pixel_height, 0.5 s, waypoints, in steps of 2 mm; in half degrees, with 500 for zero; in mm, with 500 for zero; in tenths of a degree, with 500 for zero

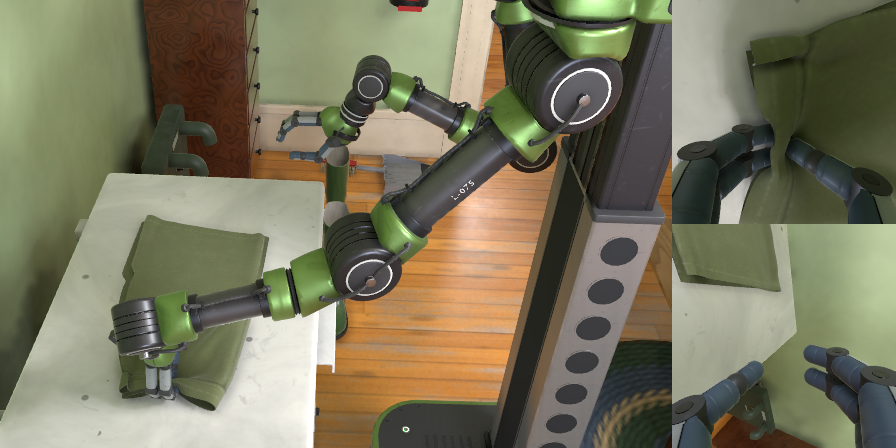R -62 896 1427, -88 47 8, -47 -88 4, 35, tips 0 -27 145, 12 26 146, -12 25 146. L -245 1064 911, 1 100 5, 13 -5 99, 7, tips 0 10 140, 12 -14 143, -12 -13 143. Base. Camera 1929, 2 61 79, 100 -4 0

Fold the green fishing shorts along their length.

R289143517t500499500i500501500m500500500 L170380431501501500504t500504504i500500503m500499503 B500500500
